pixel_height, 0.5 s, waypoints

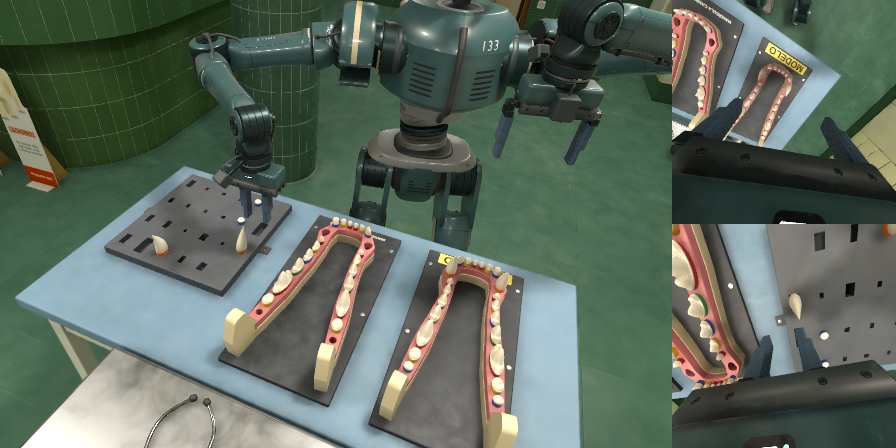R -126 587 718, 0 100 0, -94 0 34, 33. L 352 357 632, 0 100 0, 100 0 -8, 110. Base. Camera 677, 4 64 76, 100 -6 0

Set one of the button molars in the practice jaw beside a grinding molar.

R239209043501504500500 L534151320500500500500 B500500500
